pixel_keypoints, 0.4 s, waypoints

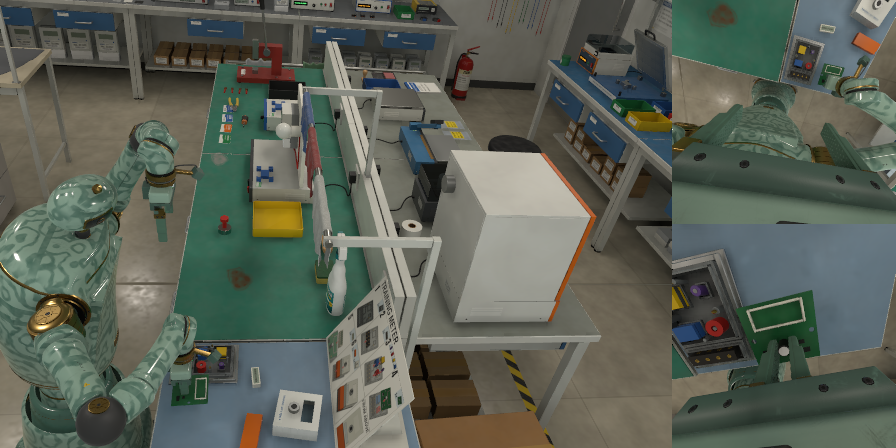R -395 424 1471, -9 80 59, 15 59 -79, 15. L -424 -4 1402, -10 81 58, 12 59 -80, 110. Base. Camera 2107, 9 -81 -58

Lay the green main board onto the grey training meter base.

R362653552365693547364705552 L326435500 B500500500
